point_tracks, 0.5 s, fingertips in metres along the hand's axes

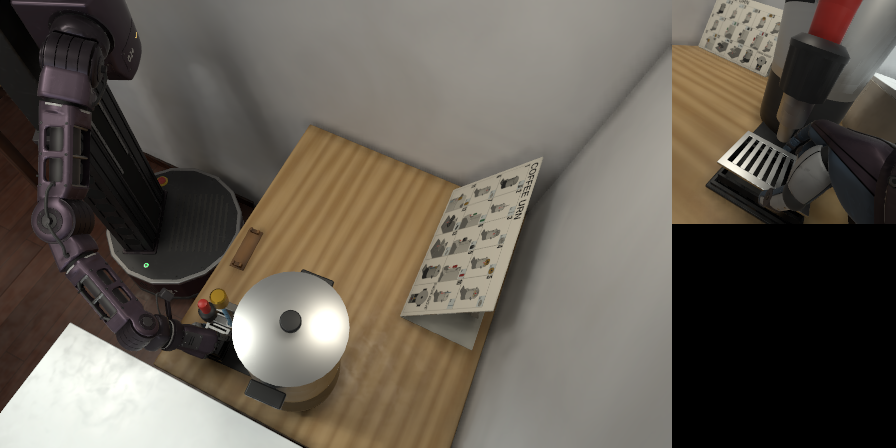R -279 251 1092, 10 11 99, 93 34 -13, 35, tips 14 7 105, 13 71 105, 5 37 53, -8 36 47, -18 35 43. Base. Camera 1152, 5 -47 -88
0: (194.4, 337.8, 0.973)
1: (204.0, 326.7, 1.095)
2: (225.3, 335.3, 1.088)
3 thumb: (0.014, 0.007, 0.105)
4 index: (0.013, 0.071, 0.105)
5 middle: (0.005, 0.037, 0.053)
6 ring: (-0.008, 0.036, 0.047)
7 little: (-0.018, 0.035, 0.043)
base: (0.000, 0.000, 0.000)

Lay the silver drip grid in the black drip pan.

0: (196.6, 338.1, 0.983)
1: (208.2, 328.9, 1.104)
2: (223.4, 334.9, 1.099)
3 thumb: (0.016, 0.034, 0.100)
4 index: (0.015, 0.044, 0.100)
5 middle: (0.005, 0.037, 0.054)
6 ring: (-0.008, 0.037, 0.047)
